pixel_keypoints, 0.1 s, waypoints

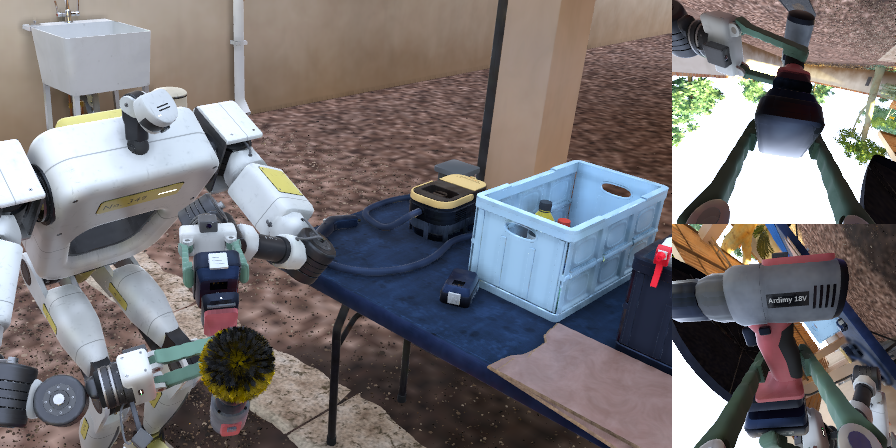R -175 200 1126, 91 -24 33, -13 58 80, 43. L -196 80 1161, 25 37 -89, 97 -6 25, 72. Camera 849, 4 -91 -40

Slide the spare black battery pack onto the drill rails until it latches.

R313719499388672504388694496 L372539491406582491354589492
